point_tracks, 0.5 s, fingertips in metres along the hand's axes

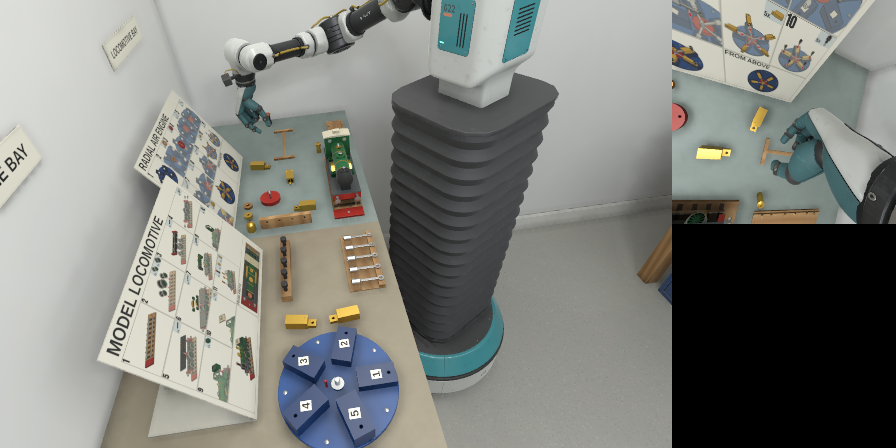R -234 -311 1216, 62 66 43, -74 31 59, 17, tips 15 24 124, 15 69 125, 7 44 74, -10 40 66, -21 39 60. Base. Camera 1553, -8 -73 -67
0: (234.0, 95.3, 1.165)
1: (265.2, 122.8, 1.205)
2: (257.9, 128.2, 1.227)
3 thumb: (0.015, 0.024, 0.124)
4 index: (0.015, 0.069, 0.125)
5 middle: (0.007, 0.044, 0.074)
6 ring: (-0.010, 0.040, 0.066)
7 little: (-0.021, 0.039, 0.060)
base: (0.000, 0.000, 0.000)

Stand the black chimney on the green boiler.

0: (235.9, 89.5, 1.210)
1: (262.0, 120.1, 1.242)
2: (256.8, 122.9, 1.272)
4 index: (0.015, 0.070, 0.125)
5 middle: (0.006, 0.044, 0.074)
7 little: (-0.021, 0.039, 0.059)
